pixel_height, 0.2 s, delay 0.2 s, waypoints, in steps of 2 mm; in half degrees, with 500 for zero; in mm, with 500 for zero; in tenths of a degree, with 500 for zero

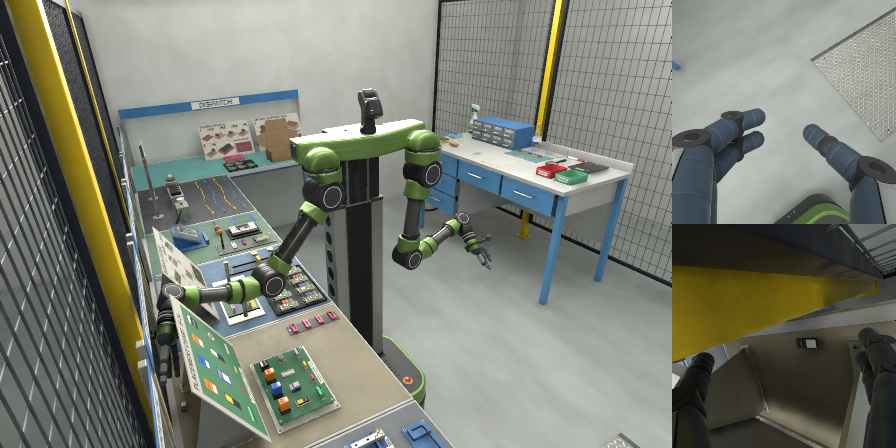R -524 900 914, 8 80 -60, -21 60 77, 126, tips 0 -75 146, 12 74 147, -12 74 147. L 663 1058 1715, 60 79 -8, -21 6 -97, 35, tips 0 26 146, 12 -25 147, -12 -25 146. Base. Camera 1866, -2 43 90, 100 5 0

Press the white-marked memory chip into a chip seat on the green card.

R167375489491500496500t500500500i500499500m500499500 L487262404499500500501t500500499i500499500m500500500 B500500500
